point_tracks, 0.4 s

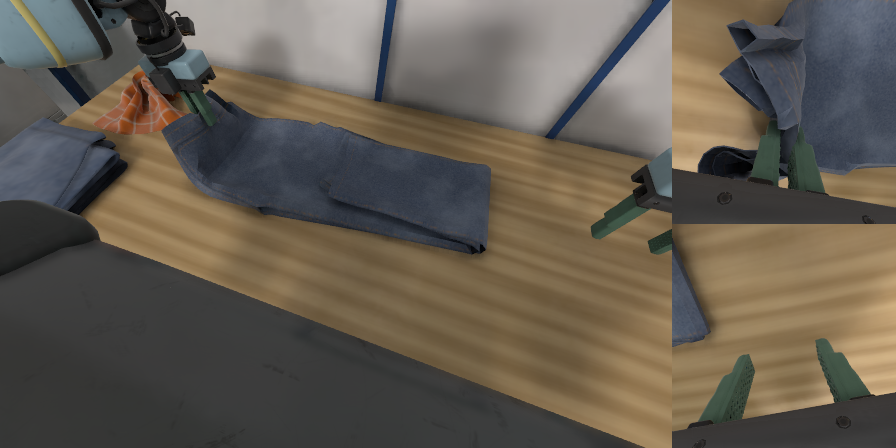R 392 16 369, 0 53 85, 94 28 -18, 59. L -264 -217 567, 15 56 81, 93 20 -31, 9. Base. Head 20 58. Camera 1273, 0 -53 -85
0: (742.5, 173.7, 0.267)
1: (597.0, 226.6, 0.376)
2: (664.7, 244.0, 0.362)
10: (168.1, 54.7, 0.469)
11: (211.0, 117.5, 0.562)
12: (200.0, 116.2, 0.571)
base: (0.000, 0.000, 0.000)
head: (0.349, 1.013)

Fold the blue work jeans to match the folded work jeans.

0: (744.0, 173.3, 0.266)
1: (597.6, 226.4, 0.375)
2: (665.5, 243.8, 0.361)
10: (171.1, 47.5, 0.456)
11: (213.1, 113.0, 0.550)
12: (203.3, 111.8, 0.558)
head: (0.347, 1.010)
